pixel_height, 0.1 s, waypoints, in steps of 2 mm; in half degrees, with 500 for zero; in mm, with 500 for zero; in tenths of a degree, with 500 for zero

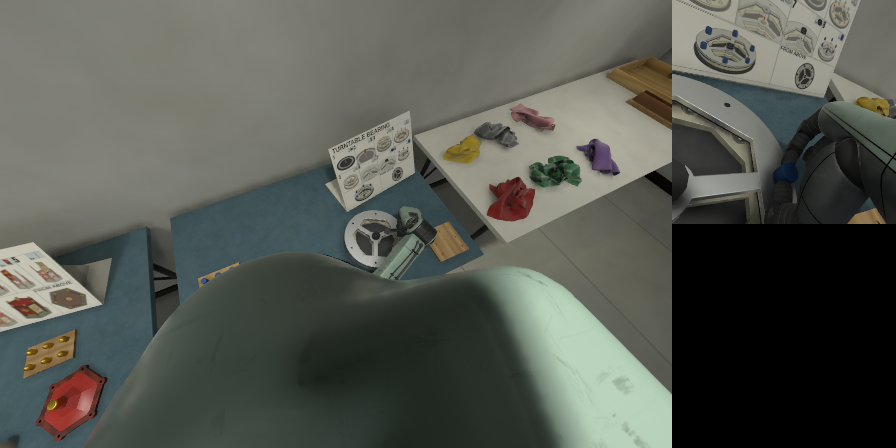R 273 856 434, 0 100 3, 20 -3 98, 7, tips 23 38 127, 26 73 129, 8 54 75, -13 52 67. Base. Camera 1678, 0 89 46, 100 0 0

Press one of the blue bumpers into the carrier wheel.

R398227410499500500503t500498500i500500500m500500500r500499500 B500500500
